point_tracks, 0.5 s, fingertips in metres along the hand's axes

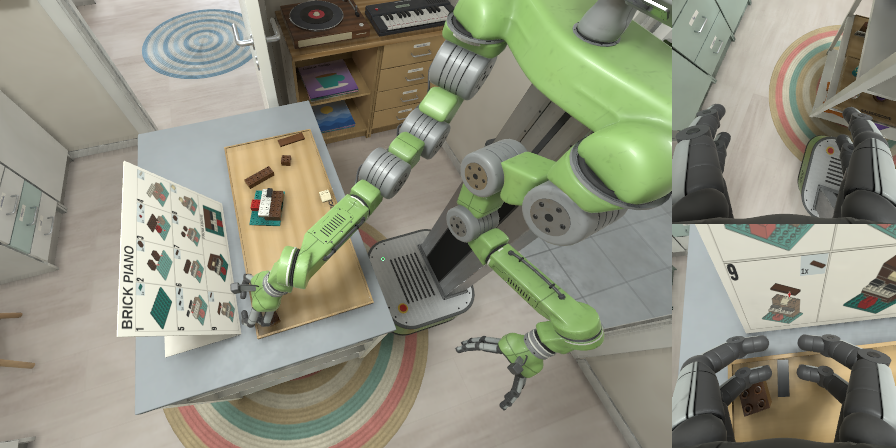R -225 212 782, -57 49 66, -20 -86 46, 28, tips 18 -22 131, 18 22 130, -18 21 130, -18 -22 130. L 375 375 761, -46 67 58, -55 -73 41, 126, tips 18 74 147, 18 -74 147, -18 -74 147, -18 74 147. Base. Camera 835, 1 -48 -88
0: (267.7, 288.5, 0.703)
1: (248.9, 313.8, 0.771)
2: (247.6, 295.6, 0.793)
3 thumb: (0.018, -0.022, 0.131)
4 index: (0.018, 0.022, 0.130)
5 middle: (-0.018, 0.021, 0.130)
6 ring: (-0.018, -0.022, 0.130)
10: (522.4, 351.3, 0.691)
11: (462.6, 345.5, 0.791)
12: (506.0, 399.5, 0.731)
13 thumb: (0.018, 0.074, 0.147)
14 index: (0.018, -0.074, 0.147)
15 middle: (-0.018, -0.074, 0.147)
16 ring: (-0.018, 0.074, 0.147)
base: (0.000, 0.000, 0.000)

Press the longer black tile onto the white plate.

0: (268.8, 291.6, 0.717)
1: (250.5, 315.7, 0.786)
2: (249.1, 299.4, 0.806)
3 thumb: (0.018, -0.018, 0.131)
4 index: (0.018, 0.019, 0.130)
5 middle: (-0.018, 0.019, 0.130)
6 ring: (-0.018, -0.020, 0.130)
10: (522.4, 351.5, 0.691)
11: (462.5, 345.5, 0.791)
12: (505.9, 399.5, 0.731)
